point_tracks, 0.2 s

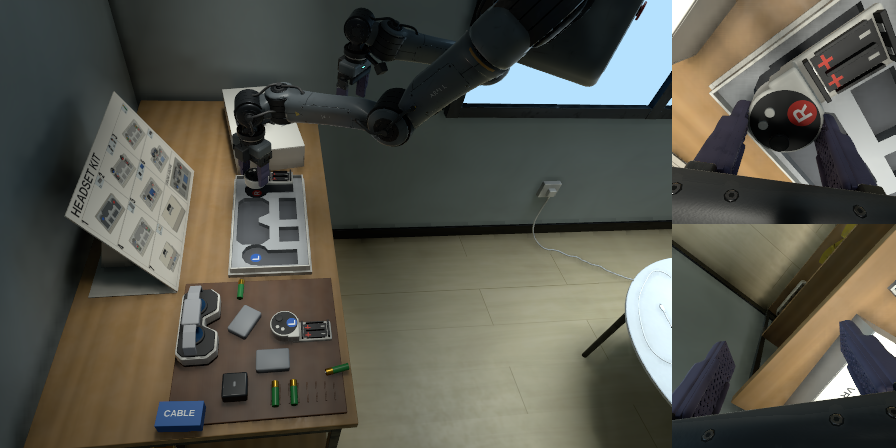R 43 -356 1263, -8 68 73, -55 58 -60, 94. L -221 -132 1197, -8 68 73, 78 50 -38, 58. Base. Camera 882, 8 -68 -73
0: (354.9, 58.4, 1.175)
1: (360.6, 90.2, 1.297)
2: (339.2, 106.8, 1.229)
10: (250.7, 137.9, 1.109)
11: (263.6, 181.0, 1.182)
12: (243.2, 167.7, 1.212)
base: (0.000, 0.000, 0.000)

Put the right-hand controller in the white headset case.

0: (354.9, 58.4, 1.175)
1: (360.5, 90.2, 1.297)
2: (339.2, 106.8, 1.229)
10: (250.5, 138.3, 1.109)
11: (262.2, 180.5, 1.184)
12: (244.2, 168.8, 1.210)
